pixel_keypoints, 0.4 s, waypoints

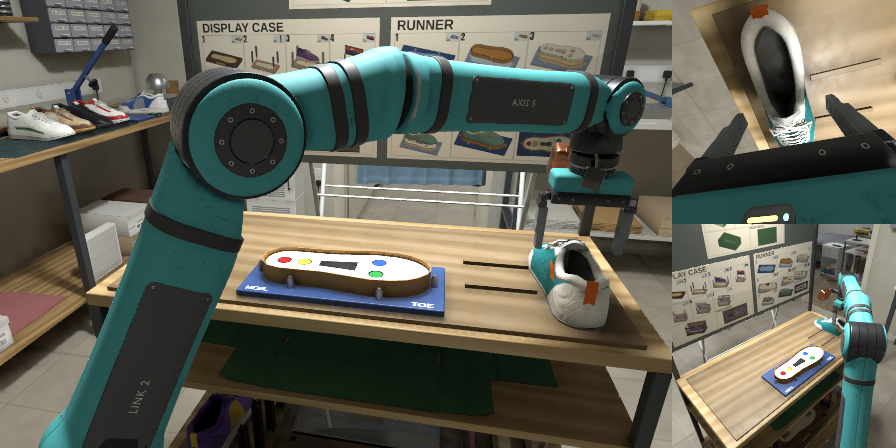R 399 32 782, 1 93 37, -98 -7 21, 110. Camera 423, -1 -93 -37

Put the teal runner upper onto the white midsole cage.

R744479531
